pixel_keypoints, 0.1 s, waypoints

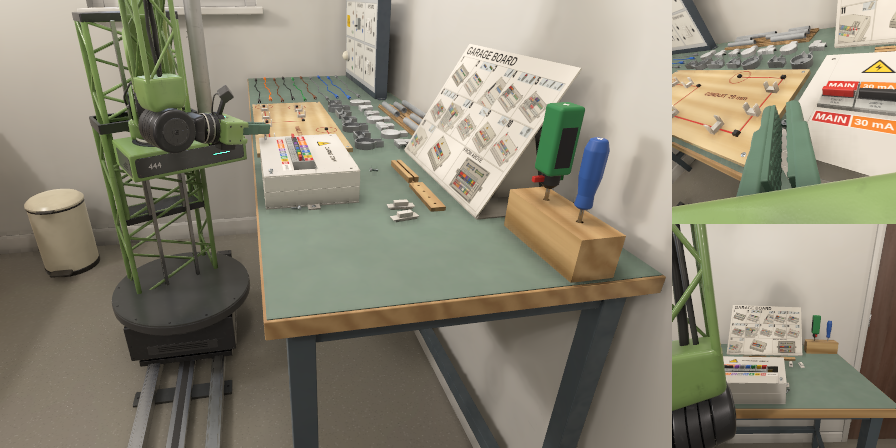R -158 -225 1088, 75 -14 65, 65 35 -68, 7. Base. Camera 377, 0 -90 -45

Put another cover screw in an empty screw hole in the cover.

R386360503430358500434361505 B500500500
